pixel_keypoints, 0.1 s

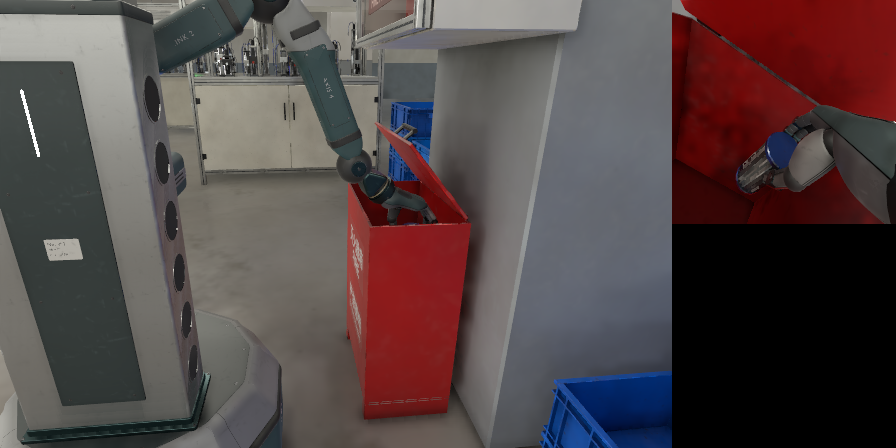R 180 23 979, 15 84 52, 99 -17 -1, 48, tips 15 15 124, 22 79 125, 4 78 125. Camera 838, 0 -93 -36

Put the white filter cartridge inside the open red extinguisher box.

R578464507564531503586530505t502526494i499480496m500494499
